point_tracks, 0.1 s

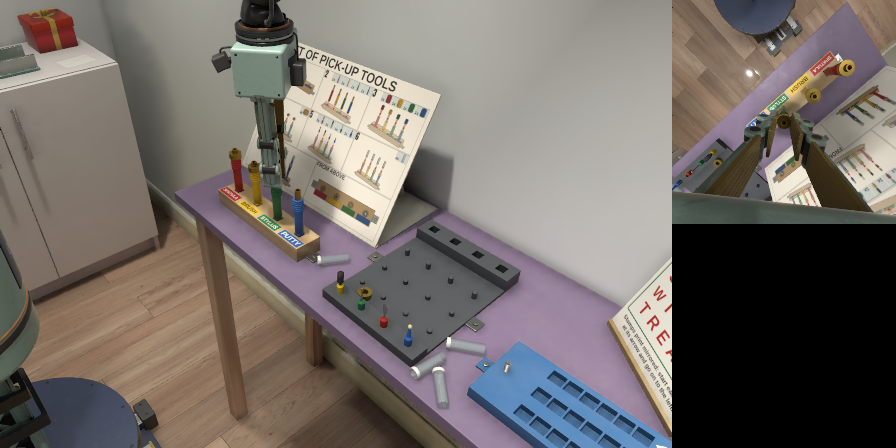R -111 -96 978, -1 80 60, 13 -59 80, 23. Camera 637, 1 -80 -59
0: (269.2, 108.2, 0.906)
1: (270.8, 176.0, 0.961)
2: (276.1, 163.7, 0.995)

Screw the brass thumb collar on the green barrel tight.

0: (269.3, 108.1, 0.906)
1: (270.5, 172.2, 0.971)
2: (276.7, 167.2, 0.985)
